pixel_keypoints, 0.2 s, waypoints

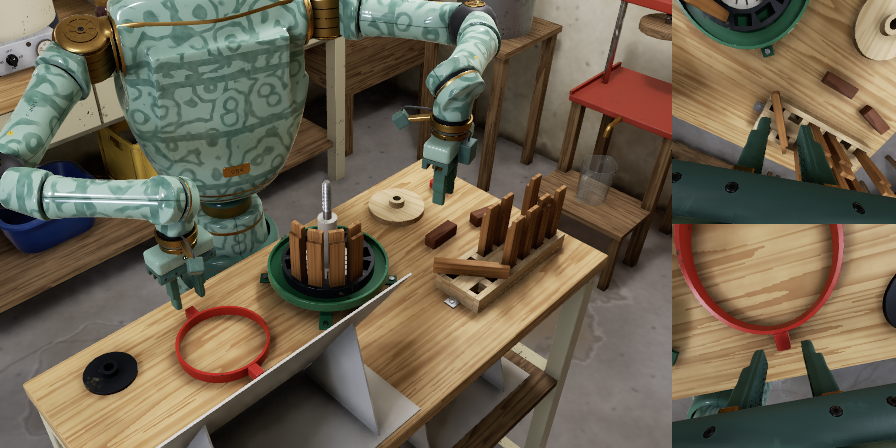R -262 127 1244, 1 79 61, -73 42 -54, 38. L 189 -57 1238, 0 79 61, 50 -53 68, 30. Base. Camera 921, -1 -79 -61

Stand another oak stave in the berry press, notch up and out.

R343527500 L662358529645434527662455527 B500500500
